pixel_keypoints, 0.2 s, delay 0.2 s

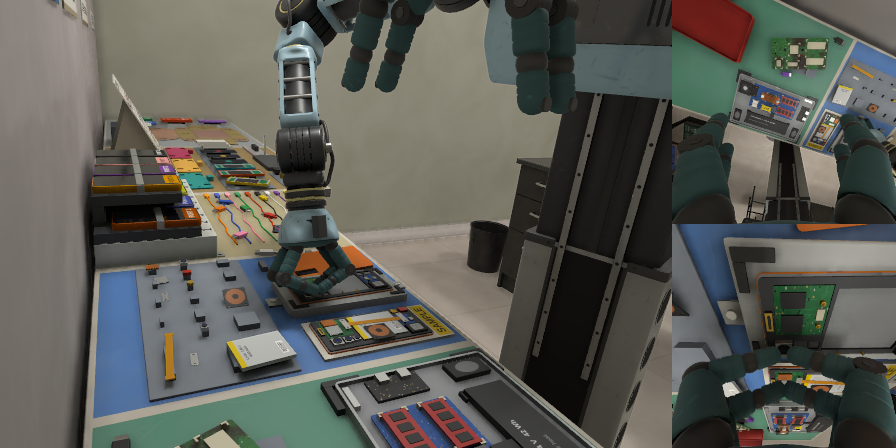R -32 112 697, 8 100 1, 90 -8 43, 4, tips 19 -10 110, 19 10 110, -19 6 107, -19 -6 108. L 73 -93 308, -7 94 32, -70 -28 66, 112, tips 19 66 131, 19 -66 131, -19 -66 131, -19 66 131. Base. Camera 356, 7 -94 -32

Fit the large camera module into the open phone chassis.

R470490503471613503484610500t500504498i500493495m500497498r500502498 L641074500535274500710299500 B500500500
